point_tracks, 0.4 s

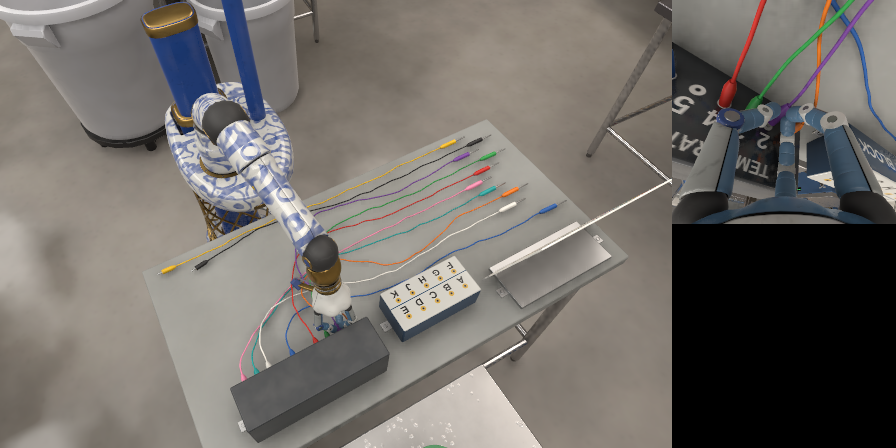R 5 238 1133, 15 71 68, 83 -46 30, 5, tips 0 -13 146, 7 8 144, -4 8 144. Base. Camera 2007, -4 -56 -83
0: (329.3, 292.5, 1.051)
1: (332.8, 326.6, 1.129)
2: (341.6, 321.0, 1.137)
3: (0.000, -0.013, 0.146)
4: (0.007, 0.008, 0.144)
5: (-0.004, 0.008, 0.144)
base: (0.000, 0.000, 0.000)

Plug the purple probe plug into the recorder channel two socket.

0: (329.2, 291.8, 1.049)
1: (330.0, 330.9, 1.119)
2: (347.1, 320.1, 1.133)
3: (0.000, 0.016, 0.127)
4: (-0.021, -0.012, 0.117)
5: (0.022, -0.013, 0.117)
